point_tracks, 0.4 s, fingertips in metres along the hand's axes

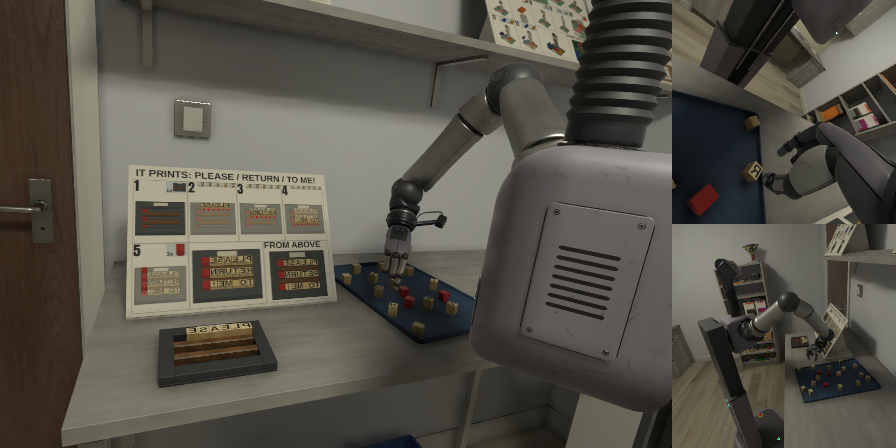R 128 121 841, -10 97 23, -26 20 -95, 16, tips 12 20 104, 13 60 106, 5 37 62, -8 34 55. Base. Camera 379, 10 -97 -23
0: (404.2, 225.6, 0.813)
1: (397.2, 278.3, 0.858)
2: (395.2, 284.1, 0.824)
3 thumb: (0.012, 0.020, 0.104)
4 index: (0.013, 0.060, 0.106)
5 middle: (0.005, 0.037, 0.062)
6 ring: (-0.008, 0.034, 0.055)
base: (0.000, 0.000, 0.000)

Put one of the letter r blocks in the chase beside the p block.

0: (401.0, 244.2, 0.823)
1: (394.3, 295.2, 0.868)
2: (392.2, 301.9, 0.833)
3 thumb: (0.012, 0.019, 0.104)
